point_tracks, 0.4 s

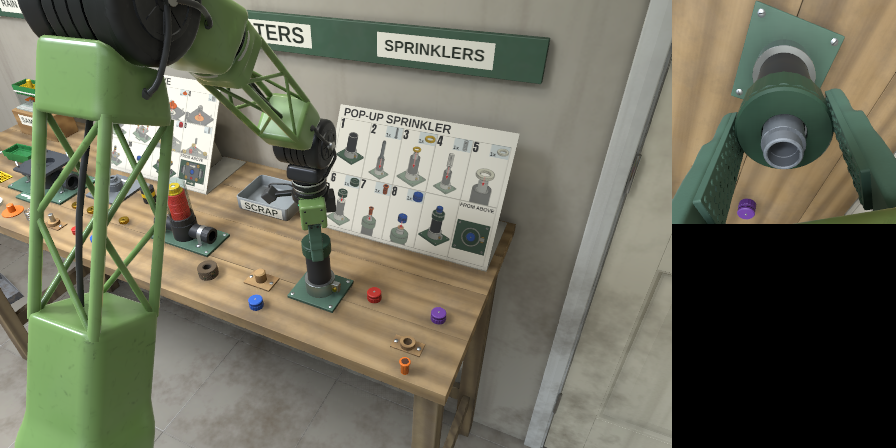R -40 47 1068, 6 80 60, -12 -59 80, 58. Base. Camera 799, -6 -80 -60
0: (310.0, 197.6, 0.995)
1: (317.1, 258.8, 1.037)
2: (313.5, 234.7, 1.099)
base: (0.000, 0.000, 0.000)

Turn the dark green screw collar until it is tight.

0: (310.7, 197.6, 0.995)
1: (306.7, 256.5, 1.044)
2: (324.7, 236.8, 1.091)
